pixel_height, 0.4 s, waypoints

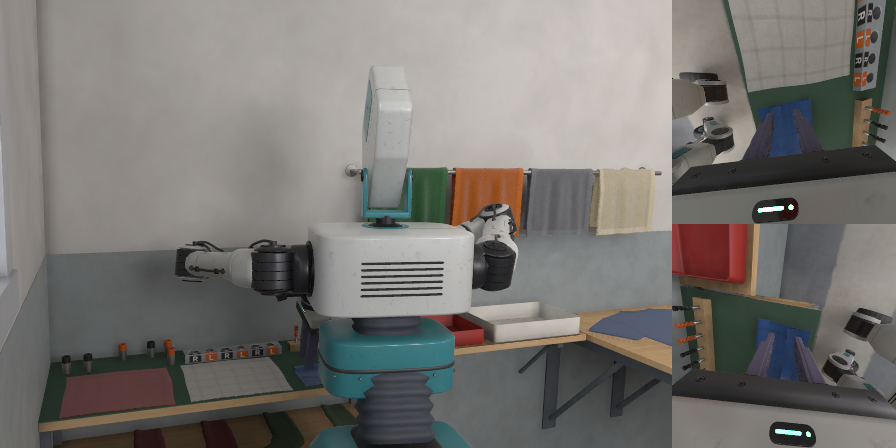R 141 550 1625, -11 95 29, 34 31 -89, 36. L -64 550 1548, -10 95 30, -33 -31 89, 36. Base. Camera 609, 0 13 99, 100 -2 0

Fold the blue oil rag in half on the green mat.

R382350058497500499497 L306358058497500499497 B500500500
